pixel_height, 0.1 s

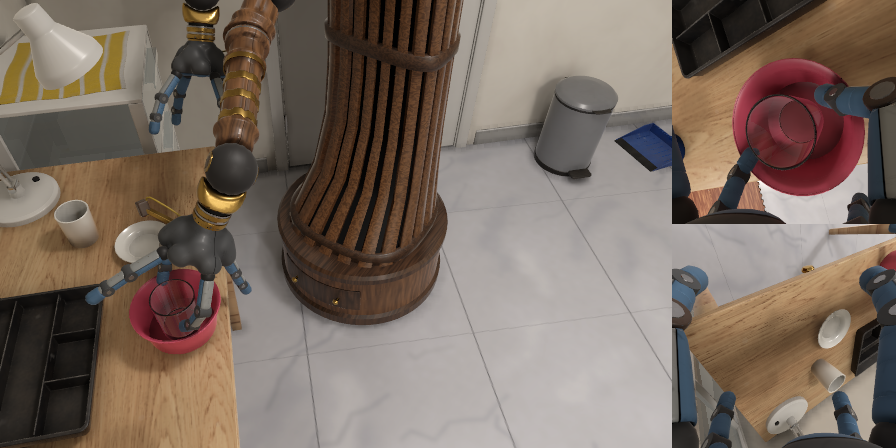R -306 748 1007, -8 87 -49, -72 -39 -58, 195, tips 0 -110 179, 109 0 179, 0 109 179, -109 0 179. L -291 812 577, -45 85 -28, -53 0 85, 95, tips 0 57 179, 146 0 158, 0 -57 178, -144 0 159. Camera 897, 0 73 68, 100 0 0

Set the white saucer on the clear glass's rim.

Rt500500500i500500500m500501500r500500500 L174296092500500500501t500500500i499500500m500499500r498500498
